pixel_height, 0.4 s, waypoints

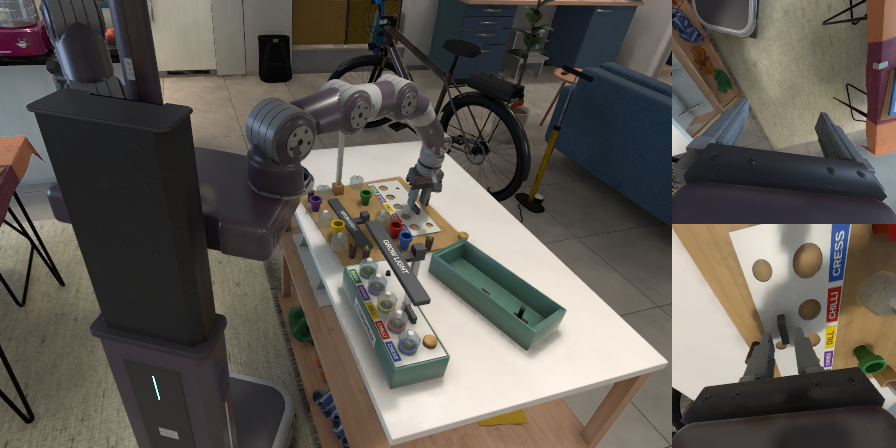R 299 752 1189, -6 99 16, -94 0 -33, 30. L -656 508 1198, 0 100 0, -98 0 22, 94. Base. Camera 803, 4 58 81, 100 -6 0

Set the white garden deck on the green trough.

R415206030500500500500 L083105295500500500500
